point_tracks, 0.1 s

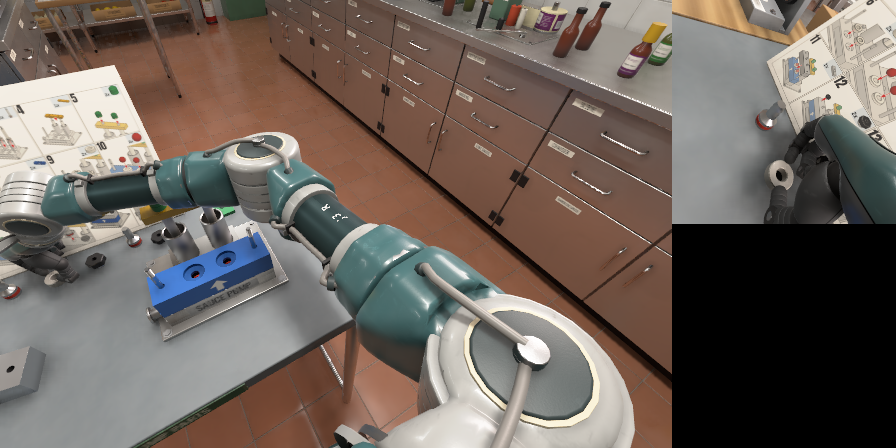R -515 98 568, 0 68 73, -97 -19 17, 15, tips 17 24 107, 17 65 108, 6 43 71, -10 40 62, -21 39 57. Base. Head -47 49. Camera 1347, 0 -66 -75
0: (5.6, 233.2, 0.480)
1: (64.0, 278.1, 0.565)
2: (48.5, 274.0, 0.571)
3: (0.017, 0.024, 0.107)
4: (0.017, 0.065, 0.108)
5: (0.006, 0.043, 0.071)
6: (-0.010, 0.040, 0.062)
7: (-0.021, 0.039, 0.057)
base: (0.000, 0.000, 0.000)
head: (-0.815, 0.847)

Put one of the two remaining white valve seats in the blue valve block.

0: (6.6, 227.7, 0.459)
1: (63.8, 274.2, 0.545)
2: (54.3, 271.7, 0.548)
3: (0.016, 0.028, 0.105)
4: (0.019, 0.057, 0.105)
5: (0.007, 0.043, 0.068)
6: (-0.010, 0.040, 0.060)
7: (-0.020, 0.040, 0.055)
